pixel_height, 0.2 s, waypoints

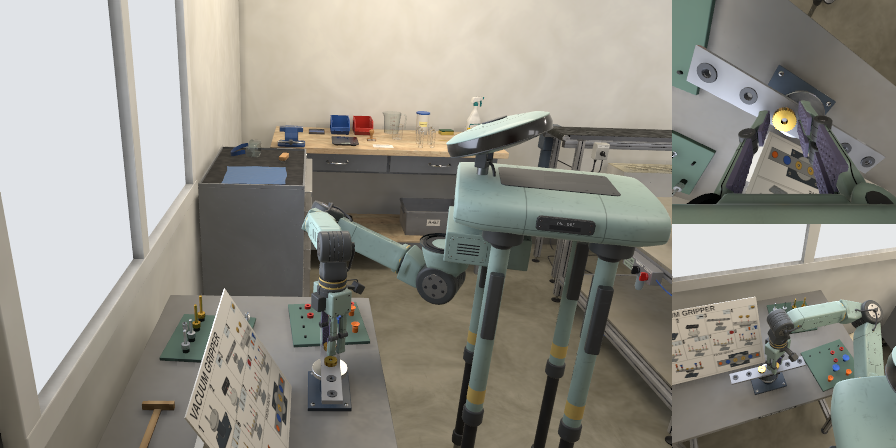R 15 740 1146, 0 100 0, 55 0 -84, 36. Base. Camera 860, 1 36 93, 100 -4 0

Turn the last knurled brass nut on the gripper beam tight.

R330341120500443500500 B500500500
